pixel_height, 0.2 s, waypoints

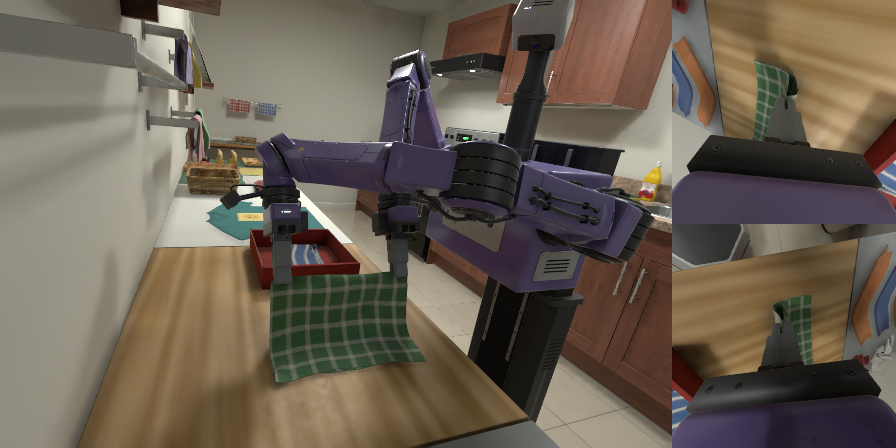R 154 278 627, 14 90 -40, 30 -43 -85, 2. L -65 276 549, 13 91 -38, -30 40 87, 2. Base. Camera 393, 3 30 95, 99 -11 0

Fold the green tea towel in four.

R391273096501501500499 L278279098504500501498 B500500500
